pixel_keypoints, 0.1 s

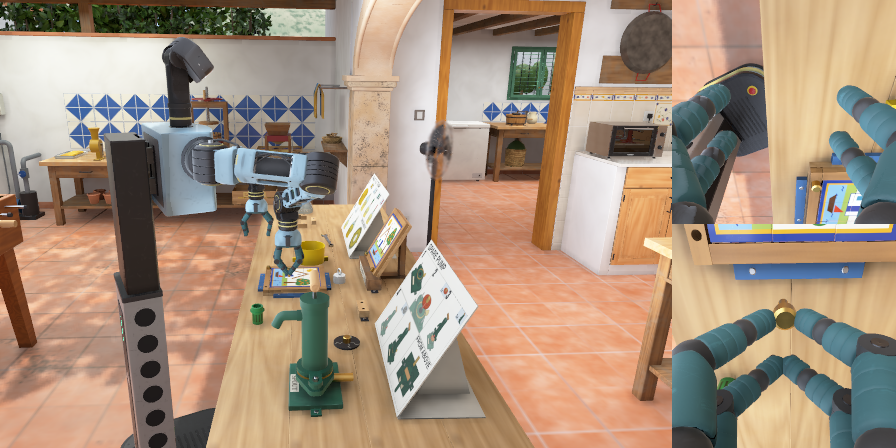R -150 143 1596, -1 96 27, 100 -1 7, 10, tips 19 -12 130, 19 14 131, -19 5 130, -19 -6 130. L -307 29 1969, -1 96 29, 100 -1 6, 69, tips 18 42 131, 19 -43 132, -19 -43 131, -19 42 131. Base. Camera 706, 1 -96 -29

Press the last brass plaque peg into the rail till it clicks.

R434511520432564521438563520t500510495i500482492m500486492r500514493 L420465500t500500500i500500500m500500500r500500500 B500500500
